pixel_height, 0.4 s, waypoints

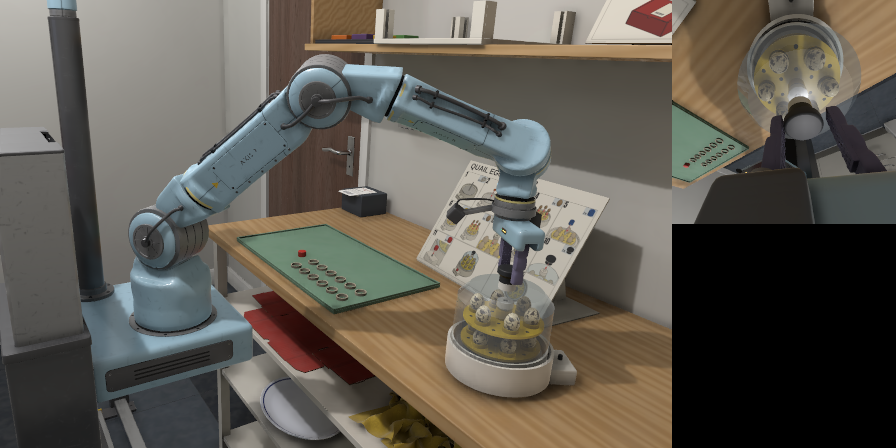R 297 323 843, 0 100 1, 10 1 -100, 42. Base. Camera 514, 1 30 96, 100 -4 0

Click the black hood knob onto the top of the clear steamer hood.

R504264191499500500504
